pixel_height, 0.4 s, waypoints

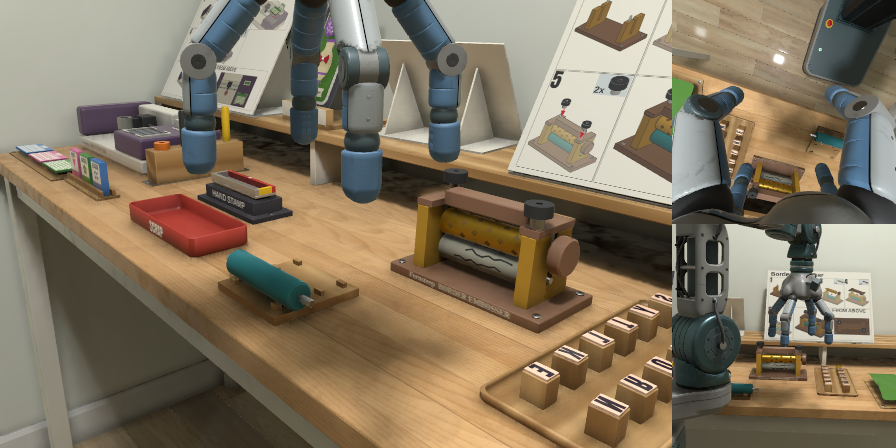R -5 75 390, 0 100 0, -24 0 97, 142, tips 0 -80 158, 81 0 158, 0 81 158, -81 0 158. Base. Camera 280, 0 32 95, 100 -1 0

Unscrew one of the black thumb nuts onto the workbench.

R379137203500592500464t500521500i481500500m500482500r518500500 B500500500
